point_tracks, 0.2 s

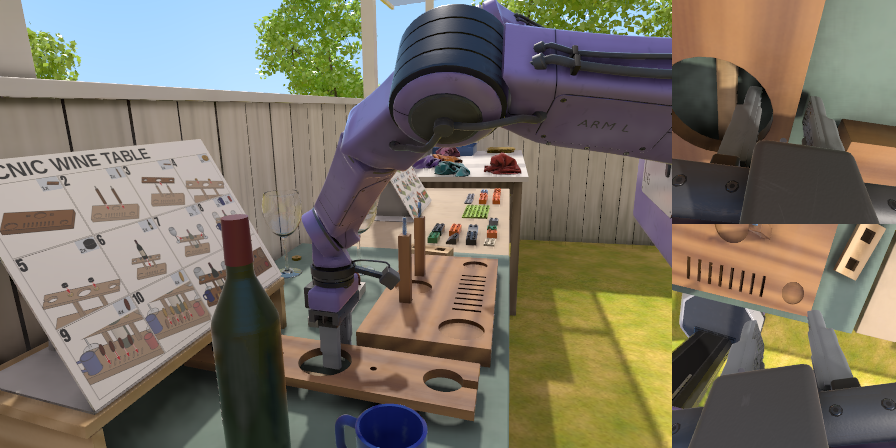R 286 -223 970, -15 96 22, -6 -23 97, 40. L 3 208 714, 5 97 24, 37 -24 90, 38. Base. Camera 1153, -5 -97 -24
0: (477.4, 64.7, 0.944)
1: (470.1, 121.7, 0.941)
2: (460.7, 121.6, 0.999)
10: (332.9, 281.9, 0.685)
11: (342.9, 342.9, 0.740)
12: (329.9, 360.8, 0.688)
base: (0.000, 0.000, 0.000)

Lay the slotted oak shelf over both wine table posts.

0: (477.4, 64.7, 0.944)
1: (470.0, 121.8, 0.941)
2: (460.6, 121.6, 0.999)
10: (332.9, 282.1, 0.686)
11: (338.8, 348.6, 0.723)
12: (334.3, 354.8, 0.705)
